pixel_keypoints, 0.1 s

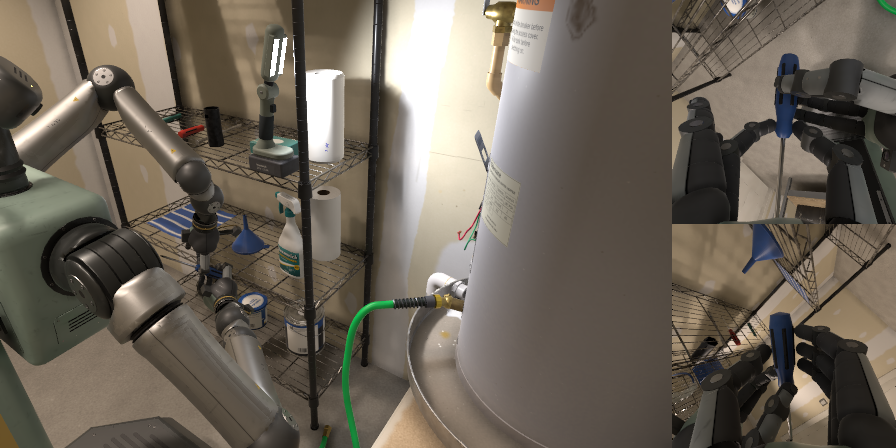R -334 141 1195, -41 -38 83, -56 82 10, 28, tips 0 -24 145, 23 21 146, 0 22 147, -23 23 147. L -362 113 1168, -25 74 62, 35 67 -66, 17, tips 0 18 144, 23 -87 141, 0 -16 146, -23 -82 144. Camera 1355, 0 -88 -48

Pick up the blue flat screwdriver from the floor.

R388608501384562500373587500t500500500i500500500m500500500r500500500 L368513500366566504364557496t500471485i500499500m500542473r500500500
